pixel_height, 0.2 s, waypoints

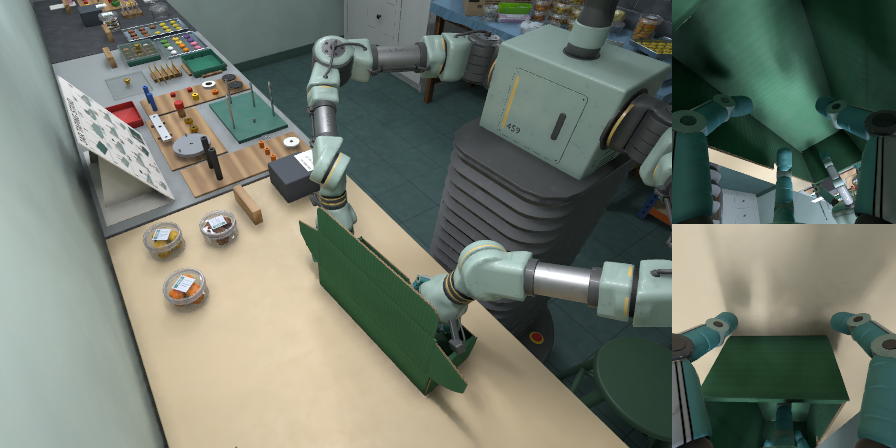R -4 761 641, 8 98 -16, 99 -6 11, 100, tips 0 -58 146, 50 29 146, -50 29 147. L 153 732 446, -32 92 21, -78 -13 -61, 70, tips 0 43 145, 37 -21 145, -37 -21 145. Base. Camera 805, -1 72 70, 100 2 0

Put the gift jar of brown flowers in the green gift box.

R340245069500500500507t500496500i503501500m497502499 L419308098500500500501t500500500i500500500m500500500 B500500500
